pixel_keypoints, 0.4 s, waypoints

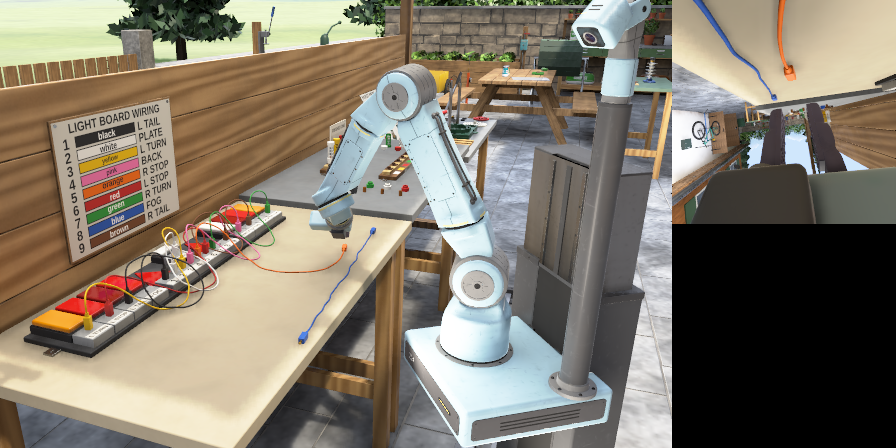R 22 23 1576, 15 42 90, -98 -5 19, 22. Base. Camera 1460, 0 -94 -33

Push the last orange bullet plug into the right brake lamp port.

R505499508516523511501523510 B500500500
